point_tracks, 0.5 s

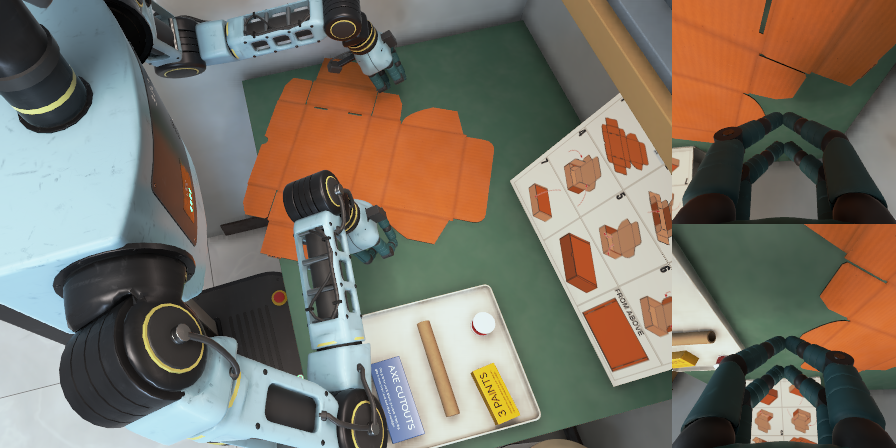R 81 32 877, 51 31 80, -15 -89 44, 0, tips 19 -5 130, 19 8 131, -19 7 131, -19 -7 131. L 120 -308 1043, 50 25 83, -17 -91 38, 0, tips 19 5 130, 19 -8 130, -19 -6 130, -19 7 130. Base. Camera 901, -4 -43 -90
0: (347.8, 219.9, 0.781)
1: (382.0, 246.4, 0.873)
2: (379.8, 236.2, 0.882)
3: (0.019, -0.005, 0.130)
4: (0.019, 0.008, 0.131)
5: (-0.019, 0.007, 0.131)
6: (-0.019, -0.007, 0.131)
10: (366.6, 44.7, 0.943)
11: (391.0, 72.4, 1.047)
12: (393.0, 80.0, 1.039)
13: (0.019, 0.005, 0.130)
14: (0.019, -0.008, 0.130)
15: (-0.019, -0.006, 0.130)
16: (-0.019, 0.007, 0.130)
base: (0.000, 0.000, 0.000)

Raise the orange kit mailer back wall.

0: (315.3, 218.9, 0.851)
1: (351.5, 244.4, 0.941)
2: (350.4, 234.8, 0.950)
3: (0.019, -0.003, 0.130)
4: (0.019, 0.004, 0.129)
5: (-0.019, 0.003, 0.128)
6: (-0.019, -0.003, 0.128)
10: (367.9, 46.0, 1.019)
11: (391.9, 70.9, 1.121)
12: (393.5, 78.2, 1.113)
13: (0.019, 0.004, 0.129)
14: (0.019, -0.004, 0.129)
15: (-0.019, -0.003, 0.129)
16: (-0.019, 0.003, 0.129)
